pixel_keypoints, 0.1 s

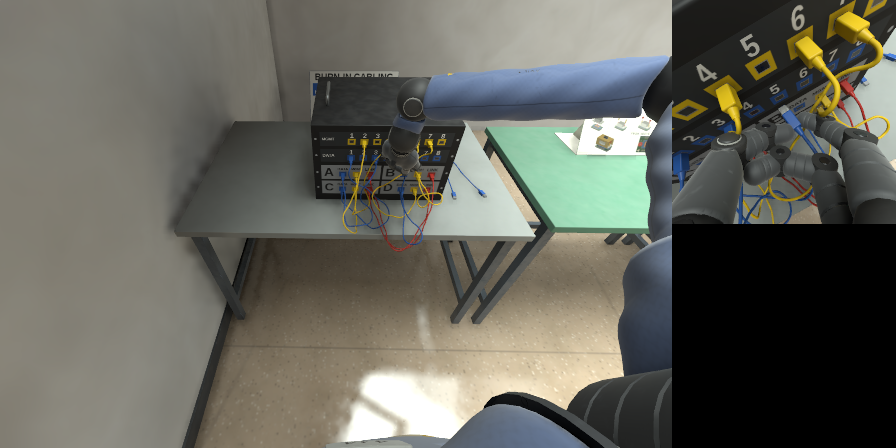R 207 -199 970, 14 7 99, 83 54 -16, 0, tips 0 1 167, 15 26 177, -15 -24 120. Base. Head -14 46. Camera 1571, 0 -69 -73

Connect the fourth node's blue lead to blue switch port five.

R561394503557408502562412502t500514490i500476491m500499499 B500500500 E500500
